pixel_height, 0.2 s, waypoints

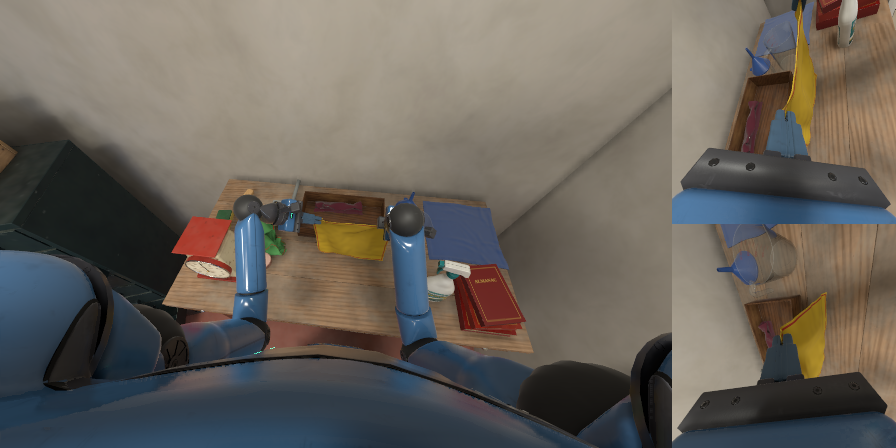R 168 598 391, 7 87 49, -11 50 -86, 2. L -65 608 422, 74 62 26, -11 50 -86, 2. Base. Camera 879, 0 83 56, 100 0 0

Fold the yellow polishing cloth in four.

R386229264498499501498 L315222260498499500498
